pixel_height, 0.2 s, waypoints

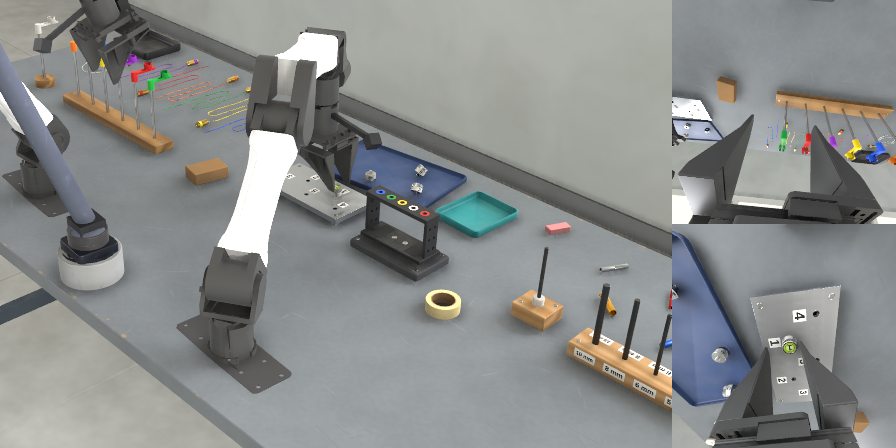R 29 843 1577, 0 100 0, -65 0 -76, 40. L -407 696 1705, 25 95 20, -64 1 77, 75. Camera 885, 1 51 86, 100 -3 0

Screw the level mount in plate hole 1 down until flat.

R339177046502452499499 L103071189500500500500
